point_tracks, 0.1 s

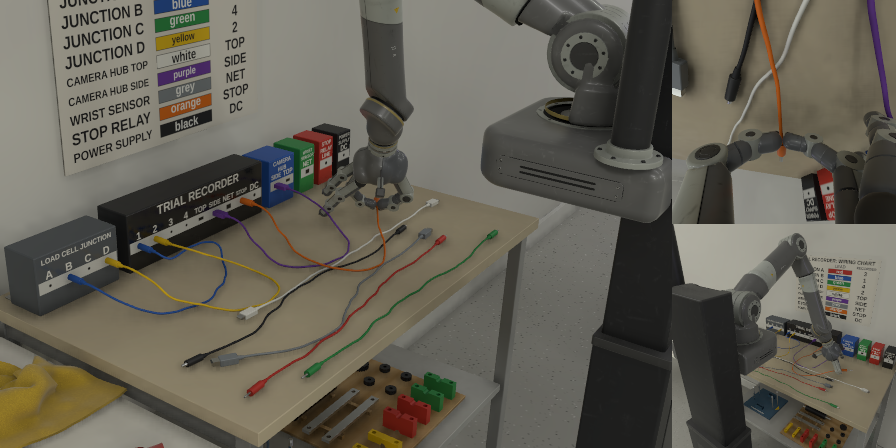R 86 -38 1928, -5 66 75, -99 -10 3, 0, tips 0 -15 158, 30 108 169, 0 8 161, -30 108 169. Base. Camera 761, 3 -92 -40
0: (379.1, 166.2, 1.838)
1: (379.1, 205.9, 1.928)
2: (369.9, 205.0, 1.928)
3: (0.000, -0.015, 0.158)
4: (0.030, 0.108, 0.169)
5: (0.000, 0.008, 0.161)
6: (-0.030, 0.108, 0.169)
base: (0.000, 0.000, 0.000)

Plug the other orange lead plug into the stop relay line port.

0: (380.6, 158.8, 1.838)
1: (379.4, 199.1, 1.927)
2: (370.0, 198.2, 1.927)
3: (0.000, -0.011, 0.156)
4: (0.030, 0.102, 0.172)
5: (0.000, 0.001, 0.157)
6: (-0.030, 0.103, 0.172)
